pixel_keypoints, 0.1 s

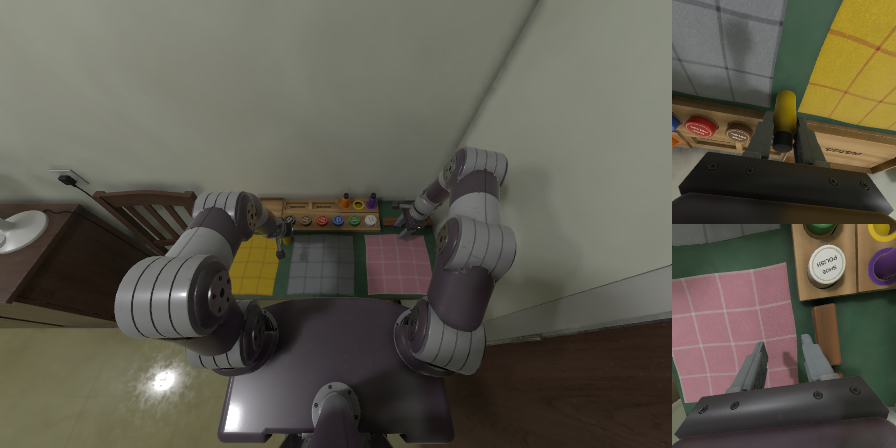R 254 25 898, -26 52 82, -5 -85 52, 48. L -203 41 899, -1 18 98, -100 2 -1, 30. Base. Head 0 58. Camera 846, 0 -53 -85

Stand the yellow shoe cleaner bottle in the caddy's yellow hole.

R579483500 L441507498443514498452514498 B500500500
